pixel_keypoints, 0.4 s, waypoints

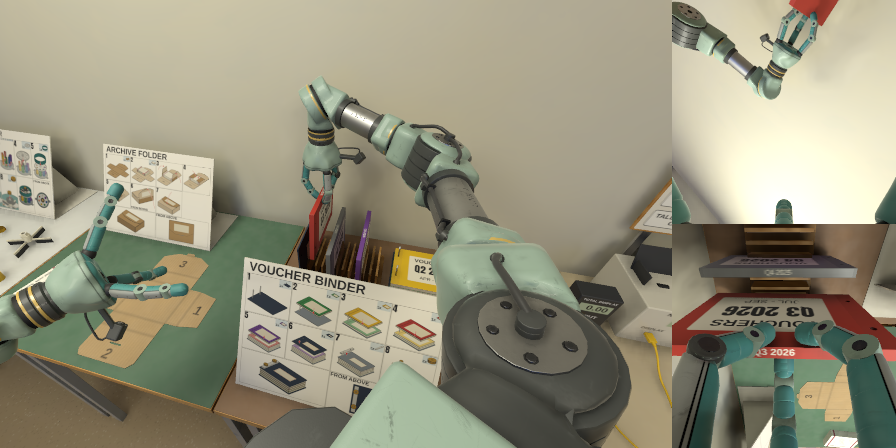R -33 -76 780, 0 76 65, -68 48 -56, 18, tips 0 -17 148, 16 10 147, -13 8 146. L -293 38 509, 72 -45 53, -35 43 83, 142, tips 0 109 127, 95 -55 129, -96 -55 129. Base. Head -49 40. Camera 724, 0 -76 -65

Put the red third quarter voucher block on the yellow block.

R476350407481420413475425421t500503499i495501499m508495495 L245592499t500500500i499500500m500500500 B500500500
